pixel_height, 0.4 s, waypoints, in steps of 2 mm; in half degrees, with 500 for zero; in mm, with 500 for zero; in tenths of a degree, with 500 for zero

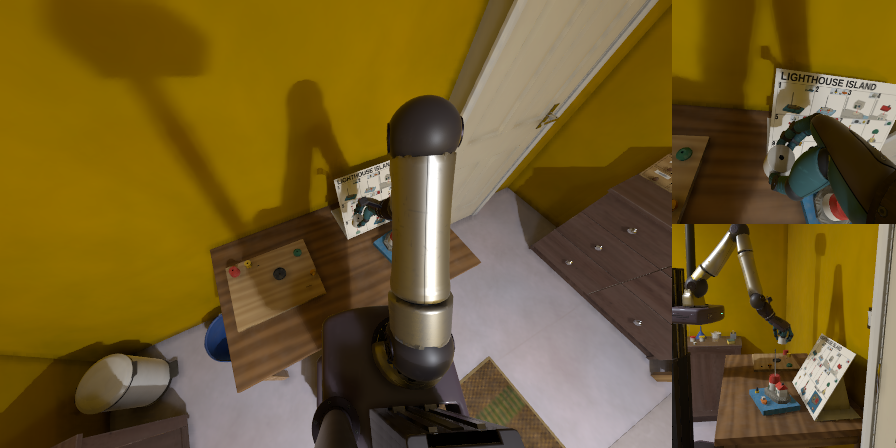R 87 709 505, -39 92 -8, -7 6 100, 36, tips 14 20 124, 24 71 125, 6 72 125, -10 43 56, -22 42 51. Base. Camera 1752, 0 83 56, 100 0 0

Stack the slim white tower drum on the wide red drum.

R407210534506514503485t501517496i499492498m500491498r500500500l501500500
